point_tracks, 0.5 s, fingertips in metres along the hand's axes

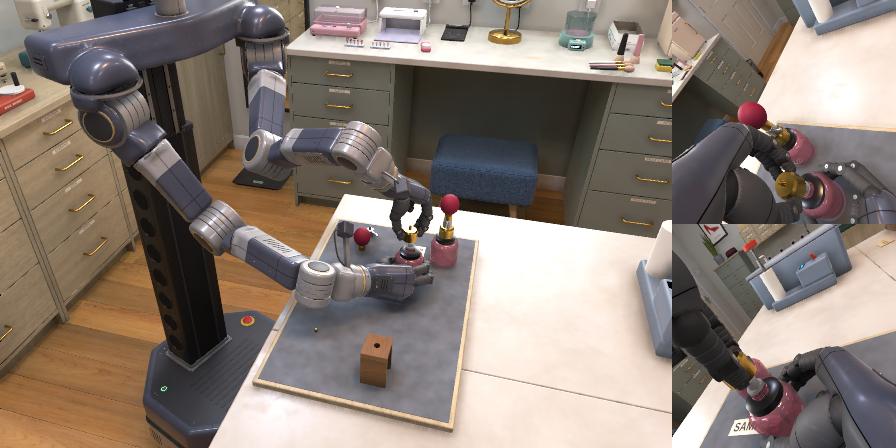R 147 82 1139, 38 -17 91, 92 22 -34, 50, tips 15 15 125, 24 81 125, 6 80 125, -10 40 60, -21 40 54. L 145 15 1101, 2 83 56, -87 28 -39, 23, tips 15 -28 124, 24 -66 125, 6 -66 125, -10 -42 56, -22 -42 51. Base. Camera 767, -1 -83 -56
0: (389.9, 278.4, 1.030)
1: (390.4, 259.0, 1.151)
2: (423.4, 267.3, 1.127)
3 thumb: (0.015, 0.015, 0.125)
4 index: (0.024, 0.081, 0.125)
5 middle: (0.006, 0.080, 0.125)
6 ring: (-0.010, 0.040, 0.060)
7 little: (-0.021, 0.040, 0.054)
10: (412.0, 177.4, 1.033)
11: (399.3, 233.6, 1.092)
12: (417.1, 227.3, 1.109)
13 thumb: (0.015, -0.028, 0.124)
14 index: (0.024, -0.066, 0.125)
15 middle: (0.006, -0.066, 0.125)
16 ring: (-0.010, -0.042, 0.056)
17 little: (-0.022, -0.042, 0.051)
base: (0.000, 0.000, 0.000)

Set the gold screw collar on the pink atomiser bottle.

0: (389.7, 278.3, 1.030)
1: (393.6, 259.8, 1.149)
2: (419.8, 266.3, 1.130)
3 thumb: (0.020, 0.062, 0.107)
4 index: (0.022, 0.053, 0.119)
5 middle: (0.005, 0.055, 0.117)
6 ring: (-0.010, 0.041, 0.057)
7 little: (-0.021, 0.041, 0.052)
10: (413.2, 181.1, 1.036)
11: (403.6, 235.7, 1.099)
12: (415.0, 231.6, 1.109)
13 thumb: (0.017, -0.044, 0.120)
14 index: (0.023, -0.057, 0.123)
15 middle: (0.006, -0.058, 0.122)
16 ring: (-0.011, -0.043, 0.056)
17 little: (-0.021, -0.042, 0.051)
